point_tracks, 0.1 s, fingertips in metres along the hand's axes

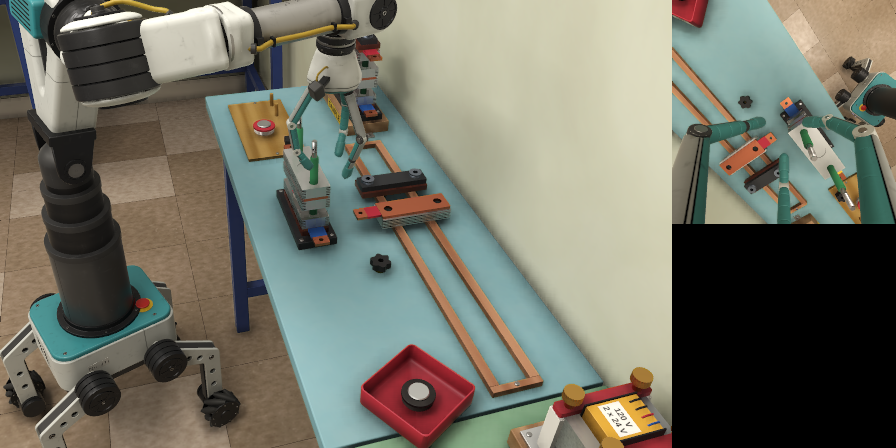R -8 -105 1174, -4 79 61, -65 -48 59, 61, tips 0 -37 200, 32 18 199, -32 19 200. Camera 828, 4 -79 -61
0: (332.8, 96.6, 1.101)
1: (346.2, 171.4, 1.150)
2: (315.1, 150.7, 1.198)
3 thumb: (0.000, -0.037, 0.200)
4 index: (0.032, 0.018, 0.199)
5 middle: (-0.032, 0.019, 0.200)

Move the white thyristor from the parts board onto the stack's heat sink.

0: (317.0, 71.3, 1.148)
1: (332.5, 143.4, 1.200)
2: (299.4, 125.9, 1.243)
